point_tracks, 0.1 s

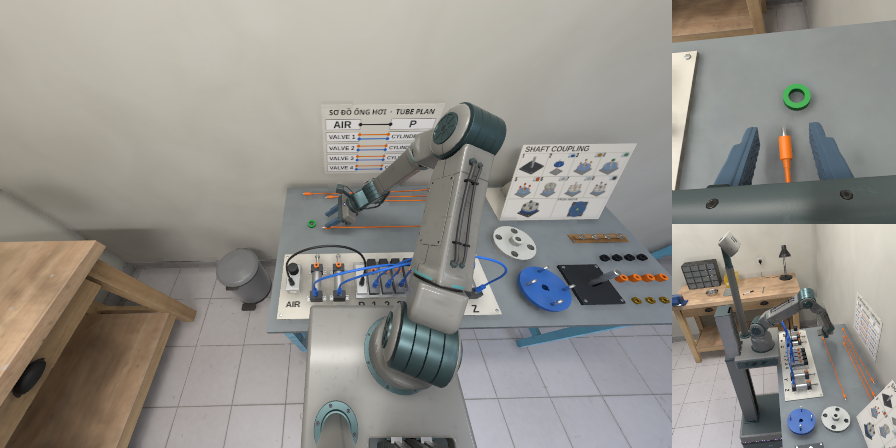R -29 -18 874, -71 41 58, 0 -82 57, 45. Base. Head 0 54. Camera 759, 0 -58 -81
0: (350.7, 204.4, 0.805)
1: (327.6, 225.3, 0.855)
2: (327.8, 211.9, 0.892)
base: (0.000, 0.000, 0.000)
head: (0.000, 0.949)

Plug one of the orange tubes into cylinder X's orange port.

0: (350.6, 205.2, 0.809)
1: (327.7, 223.6, 0.866)
2: (327.7, 214.9, 0.890)
